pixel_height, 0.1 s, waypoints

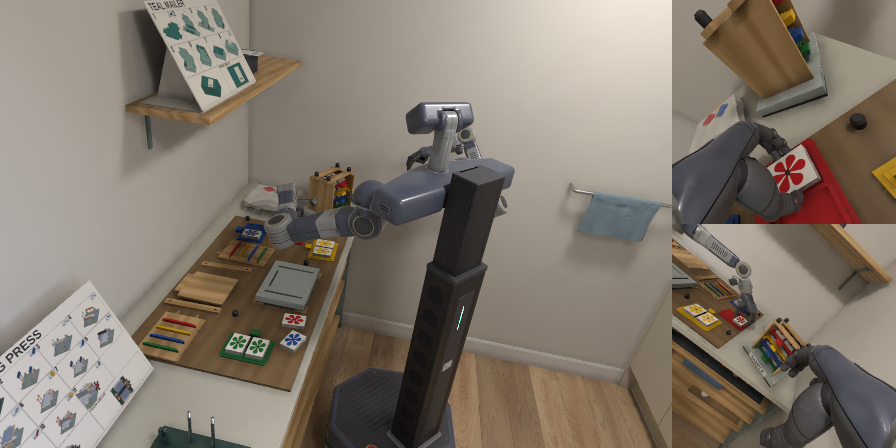R 423 747 1879, -26 97 2, -96 -26 11, 77, tips 15 1 124, 24 93 125, 6 93 125, -10 40 66, -22 39 60. L -72 989 1755, 2 100 0, -19 1 -98, 45, tips 16 -16 124, 24 -76 126, 7 -76 125, -10 -42 56, -22 -42 51. Base. Camera 1024, 5 48 88, 100 -9 0

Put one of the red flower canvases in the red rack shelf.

R418171277500500500501t500500500i500499500m500501500r500500499l500500499 L296226032500501500486t501486498i499507499m500507498r500501501l501501501 B500500500
